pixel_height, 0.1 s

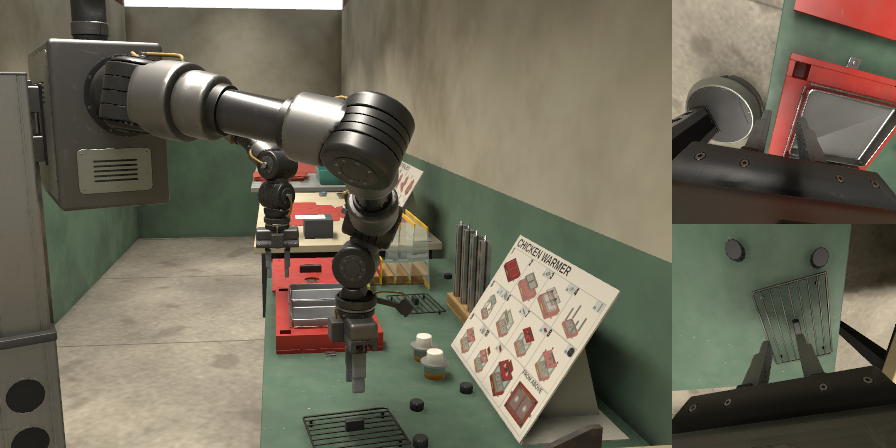R 34 474 997, 0 100 0, 22 0 -98, 34. L -153 454 1597, 0 100 0, 100 0 10, 34. Base. Camera 566, 0 20 98, 100 0 0

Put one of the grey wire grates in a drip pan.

R356387087500499500500 L277272112500500500500 B500500500
